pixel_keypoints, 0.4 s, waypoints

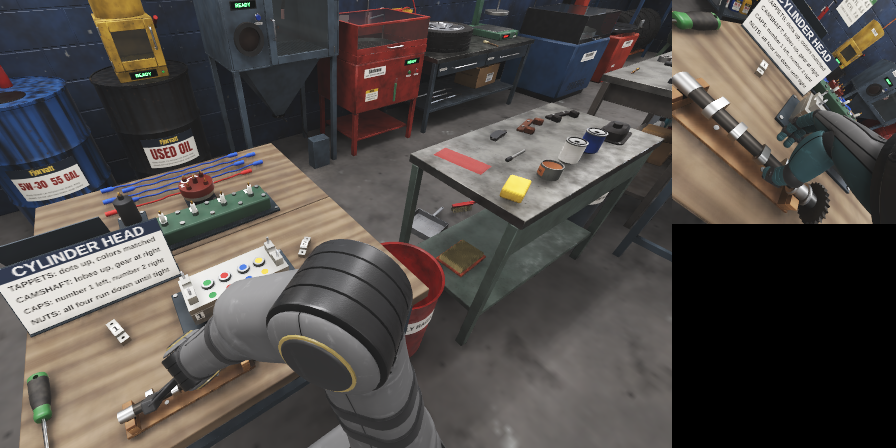R -264 275 634, 0 76 65, -55 -55 63, 39, tips 12 14 104, 20 65 105, 5 66 105. Base. Camera 696, 0 -76 -65

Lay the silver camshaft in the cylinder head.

R351671544t500500500i500500500m500500500 B500500500
